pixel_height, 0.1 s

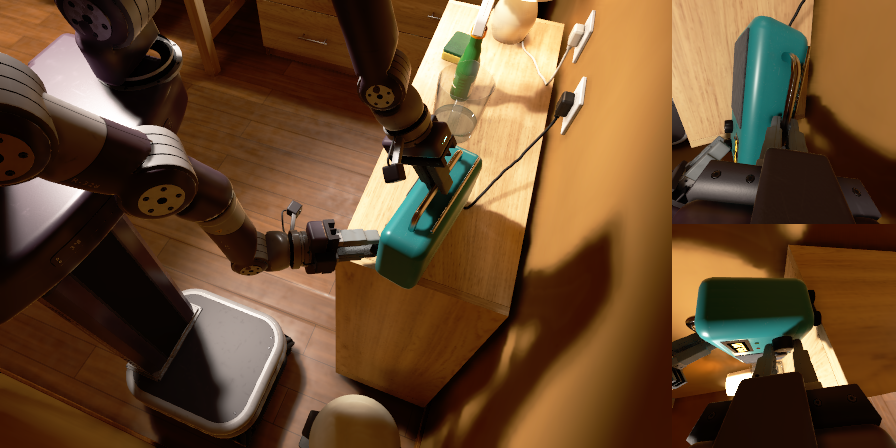R 65 715 408, 96 20 19, -15 96 -22, 26. L 173 589 452, 49 87 -12, 73 -48 -48, 12. Camera 771, 0 85 53, 100 0 0

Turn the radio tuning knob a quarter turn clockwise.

R370244056499501499474 L439182182500500500488
